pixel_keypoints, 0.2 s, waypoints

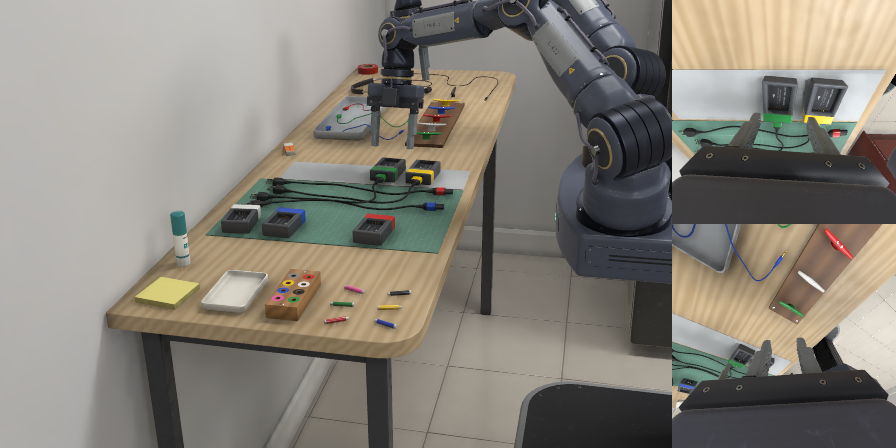R 184 -338 2067, 14 98 16, 92 -19 33, 36. L 120 -173 1906, -5 99 16, 93 11 -34, 66. Base. Camera 1484, -4 -92 -40

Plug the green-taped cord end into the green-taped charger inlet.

R572200500568282500590277500 L566275485583365485543360485 B500500500
